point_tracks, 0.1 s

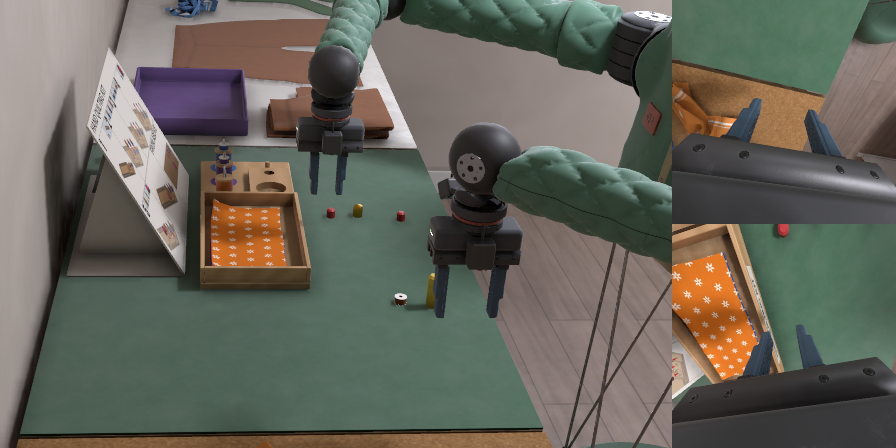R -17 -65 1948, -6 90 43, 99 1 13, 32. L 169 107 1456, -6 90 43, 99 1 12, 59. Camera 891, 6 -90 -43
0: (329.8, 120.7, 1.897)
1: (310.5, 185.3, 1.945)
2: (340.4, 185.8, 1.951)
10: (475.8, 222.5, 1.404)
11: (494.8, 305.6, 1.461)
12: (435.3, 305.7, 1.451)

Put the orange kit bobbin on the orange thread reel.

0: (342.6, 128.1, 1.869)
1: (322.8, 193.5, 1.917)
2: (353.1, 193.9, 1.924)
10: (475.7, 222.7, 1.404)
11: (494.7, 305.7, 1.461)
12: (435.2, 305.8, 1.451)
